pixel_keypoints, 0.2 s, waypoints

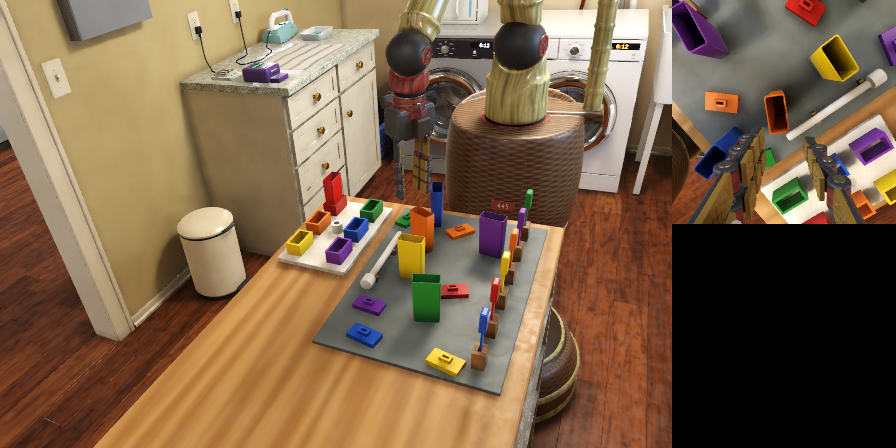R 158 -81 1146, 9 84 53, -85 34 -39, 42. Base. Camera 708, -10 -84 -53

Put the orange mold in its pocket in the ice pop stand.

R582377492593448493572464490 B500500500
